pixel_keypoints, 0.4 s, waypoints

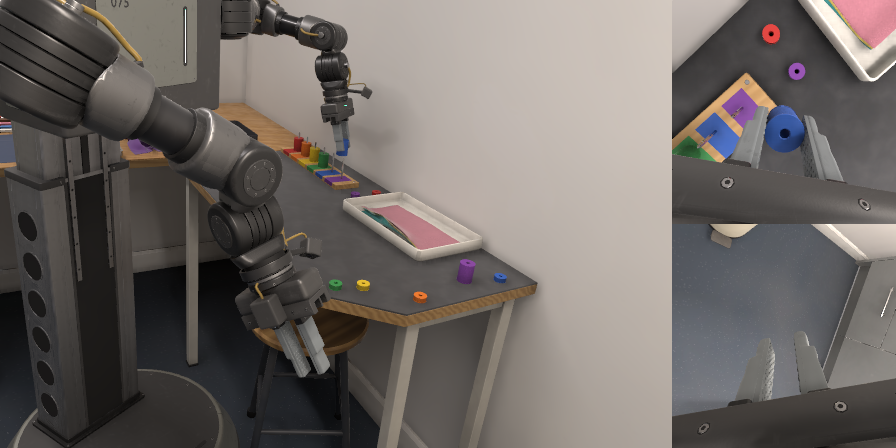R -33 184 759, 39 91 15, 82 -27 -50, 21. L 20 -216 1587, 15 95 29, -40 33 -86, 31. Base. Camera 563, 10 -91 -40

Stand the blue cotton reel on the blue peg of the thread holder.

R438587500 L492309561496372565501367559 B500500500
